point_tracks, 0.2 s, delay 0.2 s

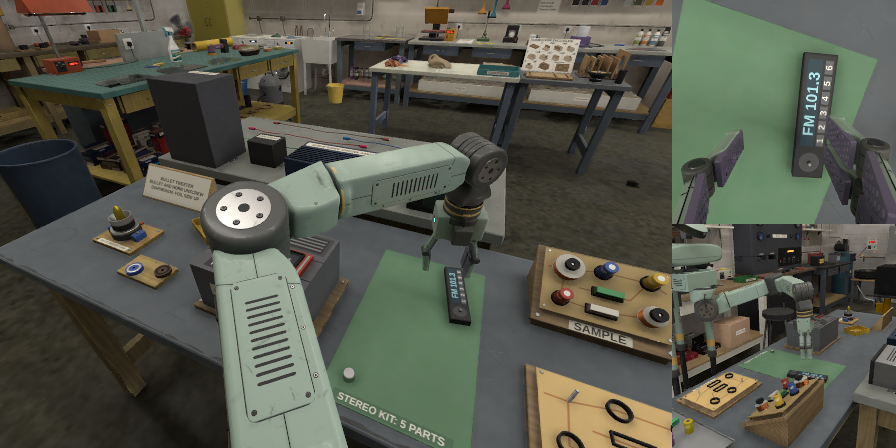R 230 83 660, 5 75 66, 99 4 -12, 69. Base. Camera 545, 0 -82 -58
0: (457.2, 219.4, 0.581)
1: (423.4, 261.5, 0.665)
2: (467.2, 264.1, 0.655)
base: (0.000, 0.000, 0.000)

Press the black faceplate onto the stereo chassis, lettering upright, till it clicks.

0: (474.5, 229.2, 0.610)
1: (439.2, 271.4, 0.686)
2: (482.4, 277.2, 0.672)
